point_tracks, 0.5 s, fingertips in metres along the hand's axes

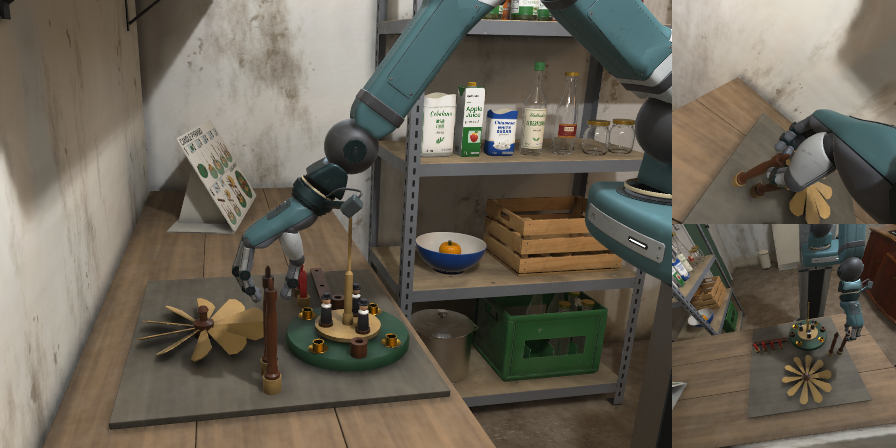R -94 96 865, -2 96 29, -99 1 -10, 26, tips 15 27 124, 24 67 125, 6 68 125. Camera 521, 2 -96 -29
0: (269.0, 209.7, 0.830)
1: (286.1, 289.4, 0.868)
2: (254.0, 290.2, 0.863)
3 thumb: (0.015, 0.027, 0.124)
4 index: (0.024, 0.067, 0.125)
5 middle: (0.006, 0.068, 0.125)

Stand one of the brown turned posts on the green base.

0: (268.8, 209.5, 0.830)
1: (282.5, 289.4, 0.867)
2: (257.3, 289.9, 0.863)
3 thumb: (0.015, 0.032, 0.124)
4 index: (0.024, 0.063, 0.125)
5 middle: (0.006, 0.061, 0.125)
